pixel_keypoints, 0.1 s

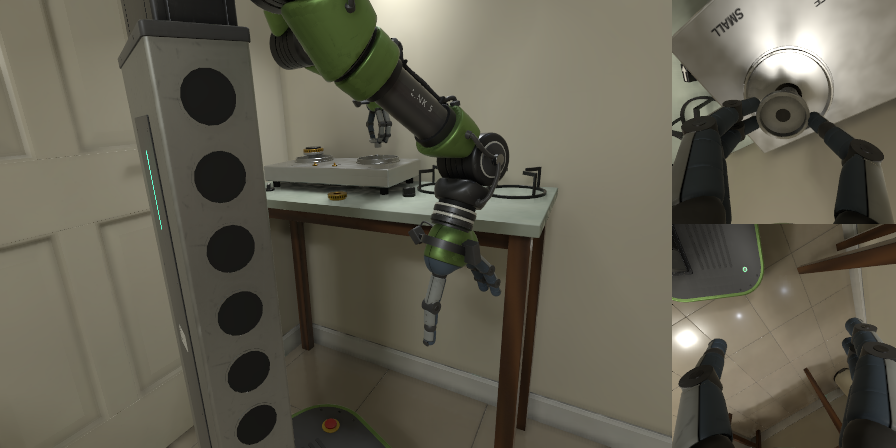R 198 135 590, 26 88 40, 79 -43 44, 126, tips 0 -75 146, 12 74 147, -12 74 147. L 137 -283 1229, 6 96 27, -36 -23 91, 50, tips 0 34 145, 12 -34 147, -12 -33 147. Base. Camera 1056, -6 -96 -28

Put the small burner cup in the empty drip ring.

R612528500i500500500m500500500 L539313505537369500544370511t500485497i500513498m500513498 B500500500
